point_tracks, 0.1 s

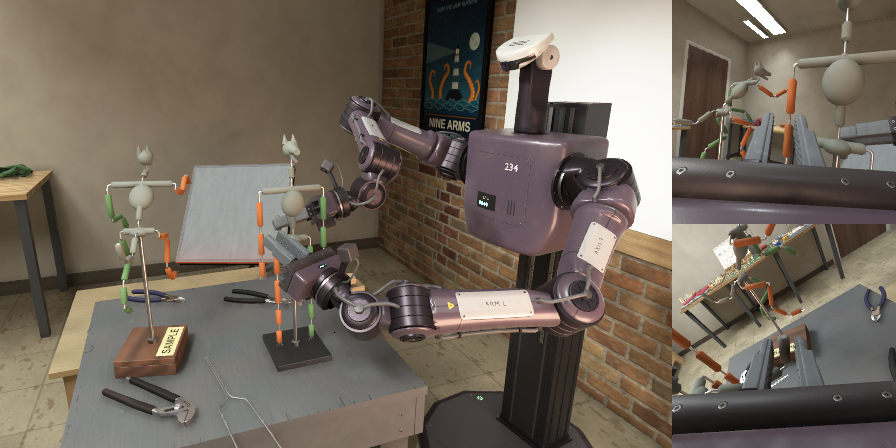R -121 -1 1002, -93 32 -20, -17 12 98, 21. L -106 29 839, -71 -56 42, 62 -22 75, 21. Base. Camera 1281, 0 -96 -28
0: (330.3, 204.5, 1.026)
1: (278.4, 221.1, 0.982)
2: (277.4, 223.5, 1.023)
10: (322.7, 281.1, 0.788)
11: (283.6, 236.7, 0.854)
12: (267.2, 242.4, 0.824)
base: (0.000, 0.000, 0.000)

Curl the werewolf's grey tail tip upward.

0: (330.1, 204.6, 1.026)
1: (278.2, 221.2, 0.982)
2: (277.3, 223.6, 1.022)
10: (322.9, 280.6, 0.789)
11: (283.9, 236.3, 0.855)
12: (267.5, 242.0, 0.824)
